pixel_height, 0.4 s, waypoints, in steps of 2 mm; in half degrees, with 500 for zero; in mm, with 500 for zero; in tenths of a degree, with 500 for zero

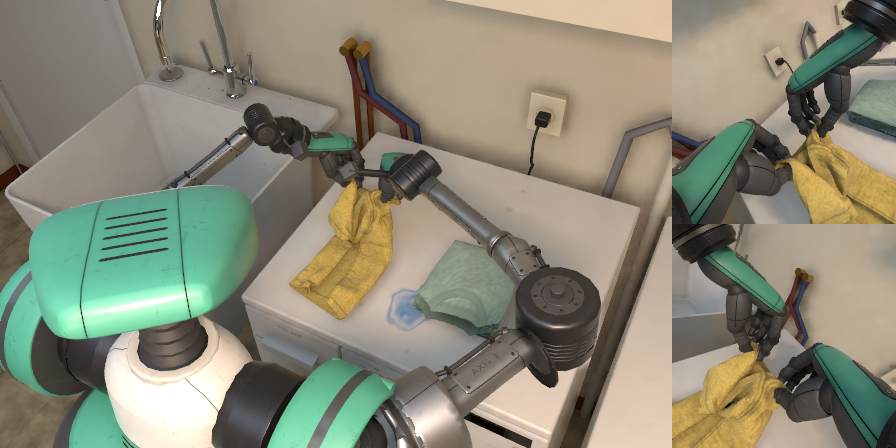R 15 858 900, -18 97 16, 5 -16 99, 0, tips 17 45 122, 21 60 126, 4 59 125, -12 53 122, -27 55 110. L -49 857 942, 24 96 -12, -84 15 -52, 0, tips 17 -44 123, 21 -58 126, 4 -55 126, -13 -50 122, -27 -51 110. Base. Camera 1831, -6 71 70, 100 9 0

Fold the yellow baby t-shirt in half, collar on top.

R391186487498503502499t502524488i499480492m501489495r500500500 L356174487497499502500t500490496i500511496m500505498r500500500l500500500 B500500500
